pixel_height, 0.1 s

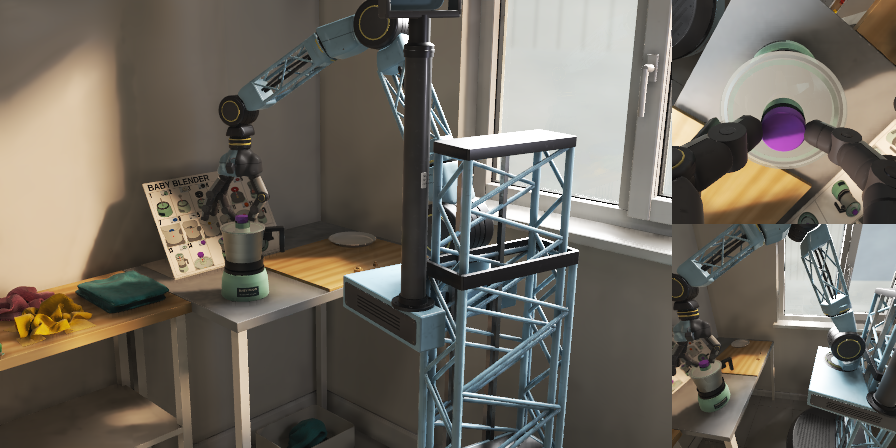R -256 542 2062, 0 100 -5, -97 1 23, 32, tips 0 -29 175, 30 94 176, 0 26 178, -30 95 176. Base. Camera 776, 0 27 96, 100 0 0

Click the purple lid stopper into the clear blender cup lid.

R241213232500500500486t500506499i500500500m500489497r500500500
